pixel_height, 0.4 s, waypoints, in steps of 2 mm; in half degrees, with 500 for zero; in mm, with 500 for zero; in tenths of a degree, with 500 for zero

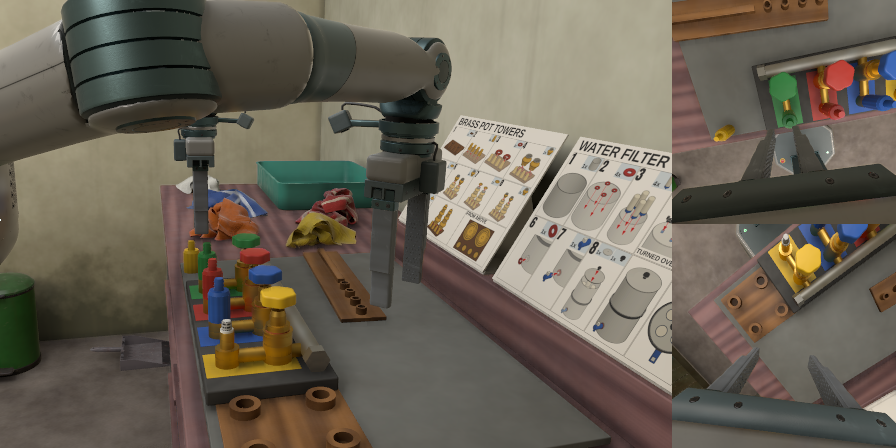R 86 259 719, -1 100 0, 47 0 88, 90. L -241 296 1110, 1 100 0, 24 0 -97, 32. Base. Camera 1277, 1 25 97, 100 -4 0

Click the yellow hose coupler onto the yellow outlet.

R396282509 L190225466501500501500 B500500500
